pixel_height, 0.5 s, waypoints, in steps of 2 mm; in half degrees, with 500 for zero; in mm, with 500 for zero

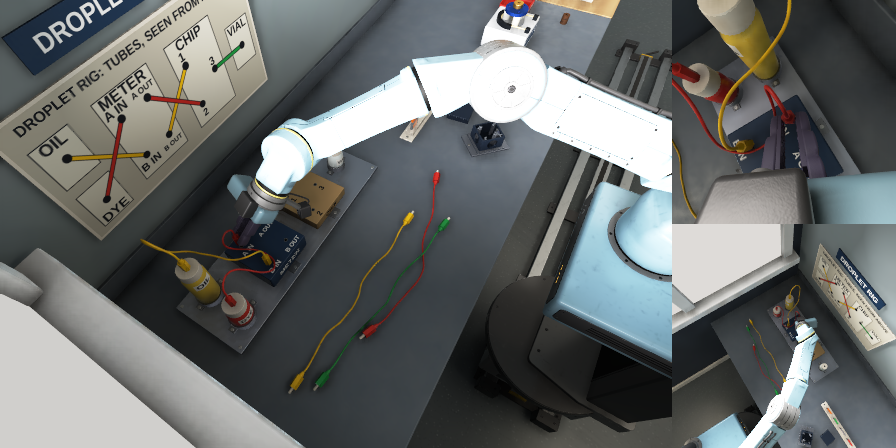R -209 616 352, -57 70 -43, -60 0 80, 12. Camera 1545, -5 85 52, 100 6 0

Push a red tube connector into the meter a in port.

R244241455500500500488
